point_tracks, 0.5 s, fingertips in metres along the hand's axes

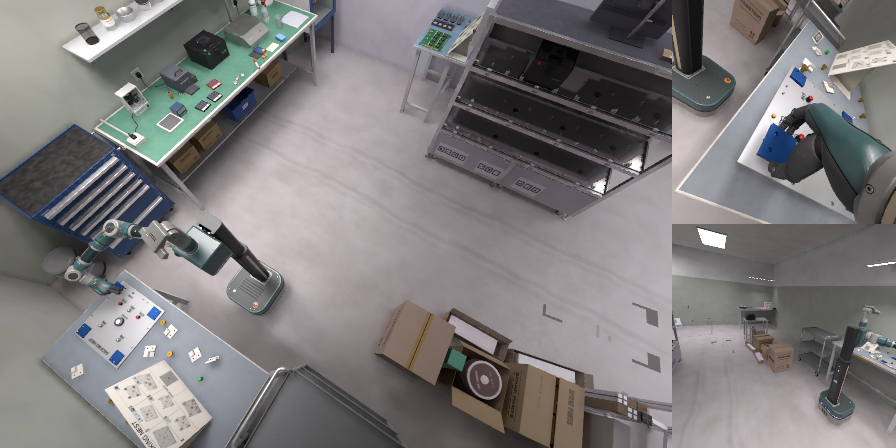R -1318 383 1649, -1 42 91, 86 47 -21, 53, tips 15 13 124, 23 81 125, 6 81 125, -10 43 56, -22 42 51. Base. Camera 2585, 1 -42 -91
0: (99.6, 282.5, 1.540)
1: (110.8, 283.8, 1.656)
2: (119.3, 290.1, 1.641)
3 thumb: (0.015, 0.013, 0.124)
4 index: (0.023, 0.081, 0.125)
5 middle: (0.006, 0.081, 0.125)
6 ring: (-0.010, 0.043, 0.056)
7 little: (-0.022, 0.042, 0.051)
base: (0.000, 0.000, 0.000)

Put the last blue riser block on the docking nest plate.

0: (100.7, 282.0, 1.544)
1: (112.0, 284.3, 1.658)
2: (118.9, 289.2, 1.647)
3 thumb: (0.016, 0.027, 0.123)
4 index: (0.023, 0.073, 0.125)
5 middle: (0.006, 0.073, 0.124)
7 little: (-0.021, 0.042, 0.051)
